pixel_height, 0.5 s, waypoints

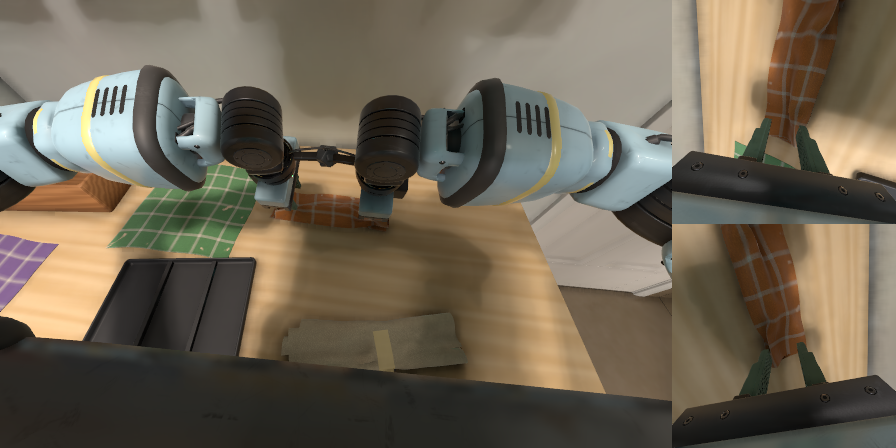R 71 359 302, 6 93 36, 13 -37 92, 36. L -87 362 326, 5 93 36, -13 36 -92, 36. Base. Head 5 55. Camera 431, 0 82 57, 100 0 0

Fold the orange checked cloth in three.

R371192069457500506502 L296184066457500505503 B500500500
